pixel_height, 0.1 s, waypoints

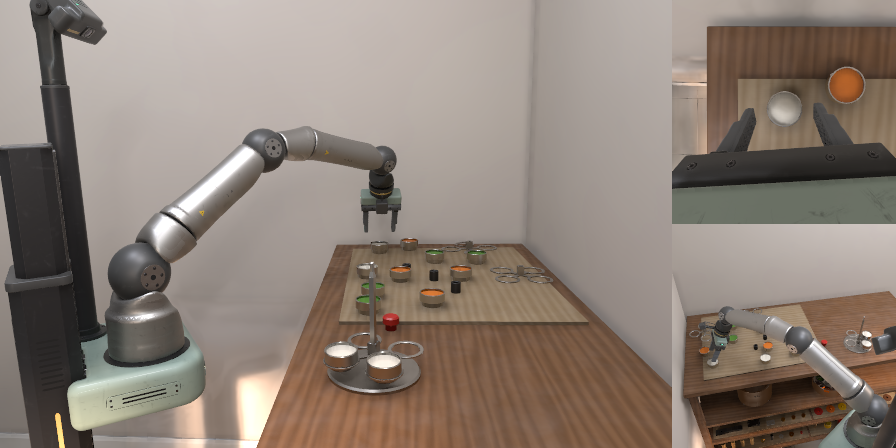R 118 320 1555, -1 91 42, 100 0 1, 68. Base. Camera 406, -1 19 98, 100 3 0

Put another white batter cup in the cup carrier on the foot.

R378238050501500500500 B500500500
